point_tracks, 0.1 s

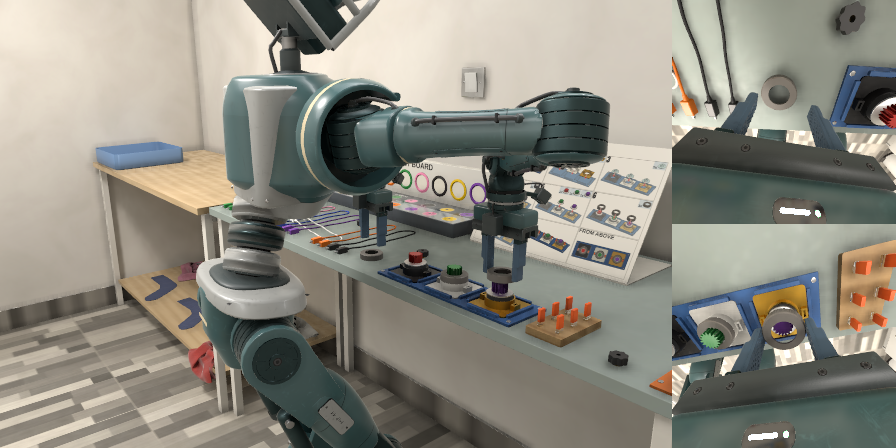R 310 86 1091, 3 97 26, 60 19 -78, 55. L 88 31 1402, 3 96 26, 44 22 -87, 69. Base. Camera 456, -3 -96 -26
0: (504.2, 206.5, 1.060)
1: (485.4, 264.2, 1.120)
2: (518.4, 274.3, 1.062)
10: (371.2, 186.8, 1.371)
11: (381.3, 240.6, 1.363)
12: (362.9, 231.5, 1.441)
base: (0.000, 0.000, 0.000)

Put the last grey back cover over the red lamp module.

0: (504.4, 206.7, 1.060)
1: (486.8, 264.8, 1.118)
2: (517.3, 274.1, 1.064)
10: (369.4, 190.9, 1.379)
11: (379.0, 244.4, 1.373)
12: (360.9, 234.9, 1.450)
